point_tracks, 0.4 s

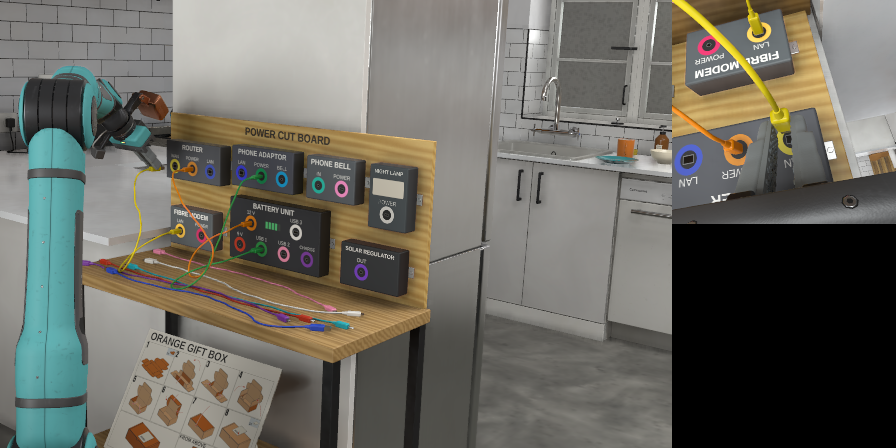R -455 -151 2156, 41 59 69, -79 -15 60, 13. Camera 545, 4 -98 -20
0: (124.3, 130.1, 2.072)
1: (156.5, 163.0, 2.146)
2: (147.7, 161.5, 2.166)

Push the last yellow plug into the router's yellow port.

0: (128.6, 129.6, 2.081)
1: (158.8, 162.1, 2.159)
2: (153.5, 161.2, 2.171)
